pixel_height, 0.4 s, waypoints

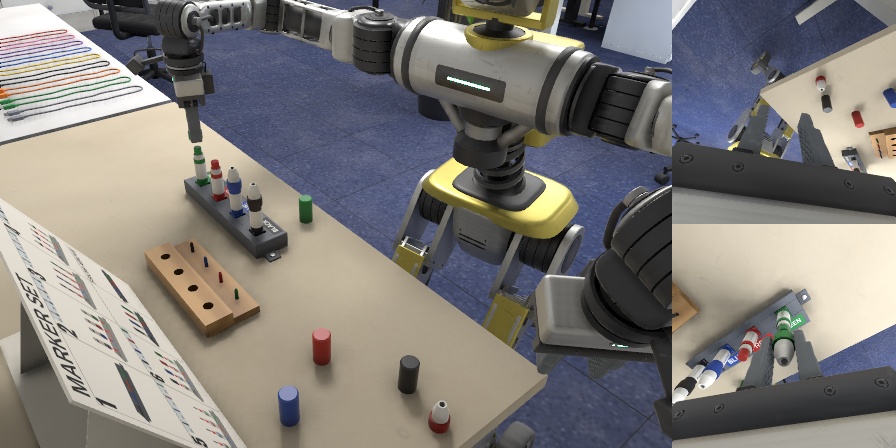R -264 460 962, 0 100 1, -31 -1 95, 24. L 218 391 343, 4 92 38, -99 0 11, 35. Base. Camera 601, 0 57 82, 100 -1 0

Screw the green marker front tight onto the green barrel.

R195140123500500500490 L571360210 B500500500
